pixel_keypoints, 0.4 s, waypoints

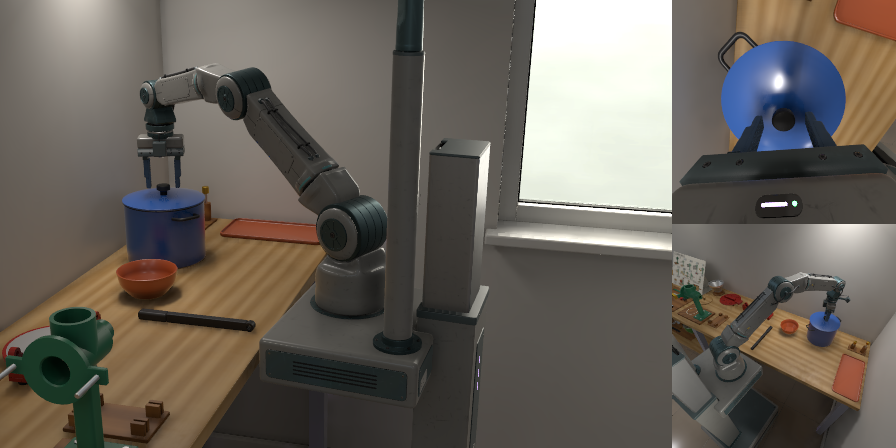R -436 -104 2045, -1 95 31, 99 -2 10, 60. Base. Camera 1590, 1 -95 -31

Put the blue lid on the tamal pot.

R327330484310402483351400484
